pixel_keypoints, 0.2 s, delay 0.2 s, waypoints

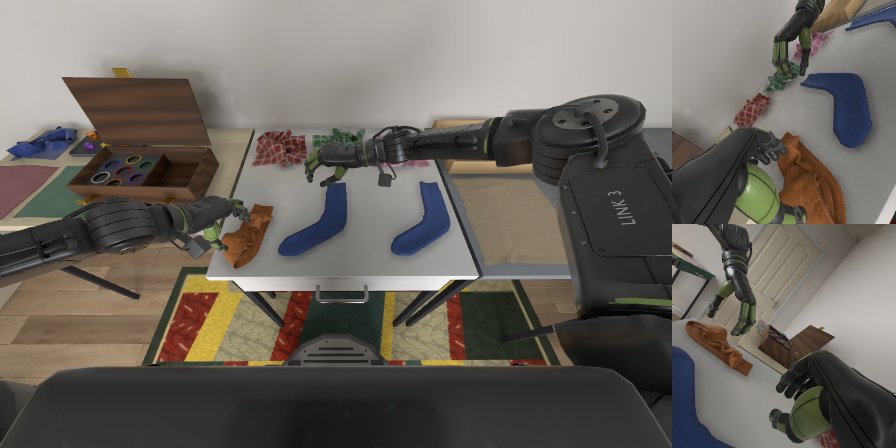R -50 -118 607, -53 44 72, -84 -37 -39, 21, tips 15 29 124, 21 65 125, 4 65 125, -12 65 122, -27 67 109. L -242 18 534, 4 48 87, -39 81 -43, 70, tips 15 -4 124, 21 -89 125, 4 -89 126, -13 -90 122, -27 -91 109. Base. Head 0 55. Camera 1294, 0 -57 -82

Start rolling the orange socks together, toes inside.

R505389500489439503473427498t500500500i500500500m500500500r500500500l500500500 L368482496384545496406503492t500500500i500500500m500500500r500500500l500500500 B500500500 E499500
